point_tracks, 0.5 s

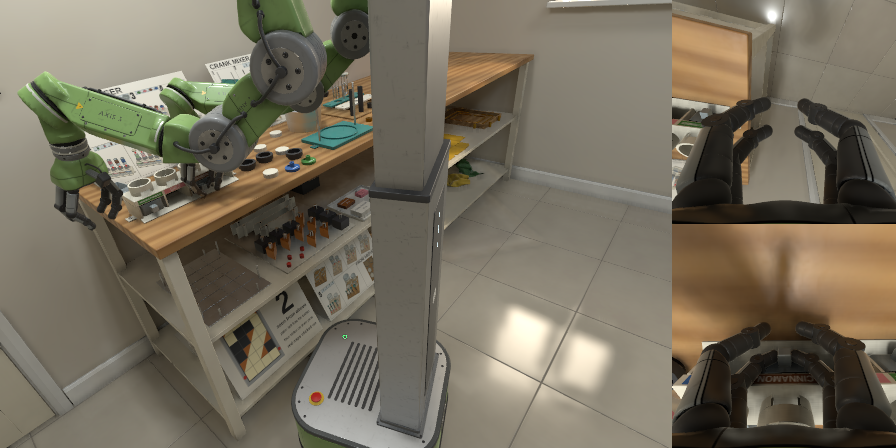R -367 -103 1089, 7 83 55, -66 45 -60, 27, tips 18 -22 147, 18 21 147, -18 14 145, -18 -13 145. L -514 -18 823, -9 77 63, -52 50 -69, 29, tips 18 22 147, 18 -23 147, -18 -21 146, -18 21 146. Base. Camera 1333, -9 -84 -53
0: (193.9, 146.8, 1.023)
1: (212.4, 183.5, 1.103)
2: (198.3, 190.0, 1.074)
3: (0.018, -0.022, 0.147)
4: (0.018, 0.021, 0.147)
5: (-0.018, 0.014, 0.145)
6: (-0.018, -0.013, 0.145)
10: (76.7, 165.8, 0.748)
11: (83.8, 220.1, 0.806)
12: (105.7, 209.1, 0.840)
13: (0.018, 0.022, 0.147)
14: (0.018, -0.023, 0.147)
15: (-0.018, -0.021, 0.146)
16: (-0.018, 0.021, 0.146)
base: (0.000, 0.000, 0.000)

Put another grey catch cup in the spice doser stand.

0: (202.2, 149.0, 0.997)
1: (220.7, 186.6, 1.076)
2: (206.3, 193.4, 1.048)
5: (-0.018, -0.001, 0.139)
6: (-0.018, 0.002, 0.139)
10: (76.5, 166.0, 0.752)
11: (83.8, 220.0, 0.810)
12: (105.4, 209.1, 0.844)
13: (0.019, 0.022, 0.147)
14: (0.018, -0.022, 0.147)
16: (-0.018, 0.022, 0.146)
base: (0.001, 0.000, -0.001)
